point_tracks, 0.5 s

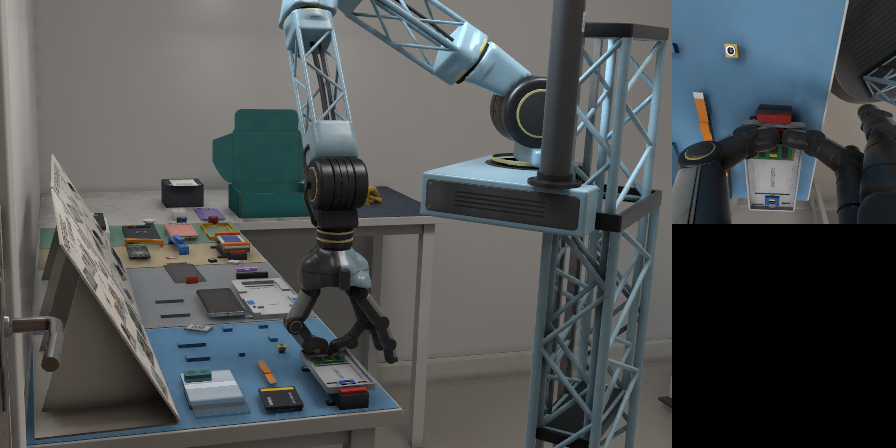R -8 207 1442, -4 98 20, 95 -3 30, 2, tips 0 -17 158, 30 98 176, 0 8 160, -30 94 176. Base. Camera 1336, 3 -98 -21
0: (332.4, 278.6, 1.418)
1: (323.6, 349.6, 1.439)
2: (336.1, 348.6, 1.446)
3: (0.000, -0.017, 0.158)
4: (0.030, 0.098, 0.176)
5: (0.000, 0.008, 0.160)
6: (-0.030, 0.094, 0.176)
base: (0.000, 0.000, 0.000)

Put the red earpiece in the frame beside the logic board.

0: (332.4, 278.9, 1.418)
1: (322.0, 349.9, 1.438)
2: (337.7, 348.7, 1.447)
3: (0.000, -0.019, 0.158)
4: (0.030, 0.097, 0.176)
5: (0.000, 0.011, 0.159)
